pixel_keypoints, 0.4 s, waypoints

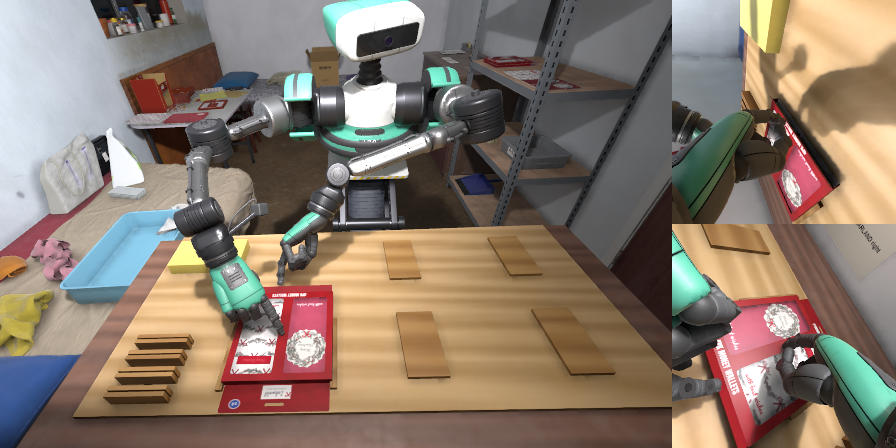R -155 176 611, 2 70 71, 61 55 -57, 0, tips 33 78 94, 29 110 122, 5 40 64, -10 38 59, -22 38 55. L -63 113 645, 17 98 -7, 98 -18 -13, 0, tips 33 -78 94, 29 -110 122, 5 -40 64, -10 -38 59, -22 -38 55. Base. Camera 542, -5 -80 -60

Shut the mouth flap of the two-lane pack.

R409580503420625504425635504t501501500i500496501m500500500r500499501l500499501 L464507532475588515467590515t500500500i499500500m500500500r500501500l501500500 B500500500
